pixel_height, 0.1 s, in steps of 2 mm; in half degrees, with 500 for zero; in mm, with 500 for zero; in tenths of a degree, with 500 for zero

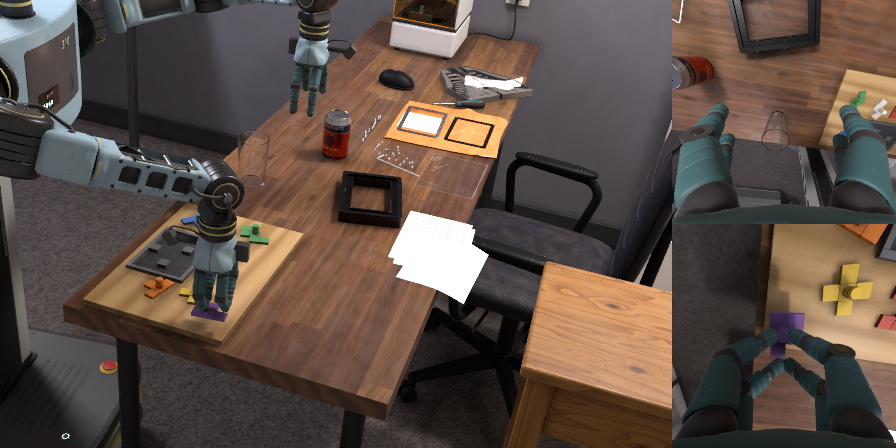R -124 842 1134, 0 100 0, 15 0 99, 7, tips 19 -12 131, 19 11 131, -19 6 130, -19 -6 130. L 5 669 1643, 0 100 0, -17 0 -99, 112, tips 19 66 131, 19 -66 131, -19 -66 131, -19 66 131. Base. Camera 1659, 5 51 86, 100 -9 0

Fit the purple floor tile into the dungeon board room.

R214296411500498500493t500509497i500485493m500490495r500510495 L307097495500500500500 B500500500
